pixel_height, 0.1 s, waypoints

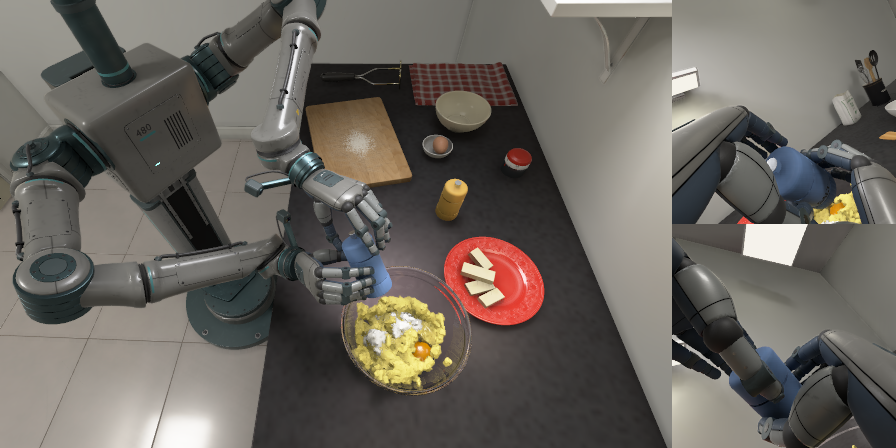R 39 518 267, 99 -10 3, -4 -57 -82, 46, tips 16 15 122, 22 76 123, 4 77 123, -13 77 120, -28 71 108. L 23 486 290, 36 76 -53, -68 61 41, 68, tips 15 -6 122, 21 -89 123, 4 -89 123, -12 -90 120, -28 -90 104. Camera 714, -2 83 56, 100 2 0

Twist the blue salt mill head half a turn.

R365265196500501500485t503543482i499475495m500484496r500493499 L347224258499500500501t500501500i500499500m500500500r500500500l500501501
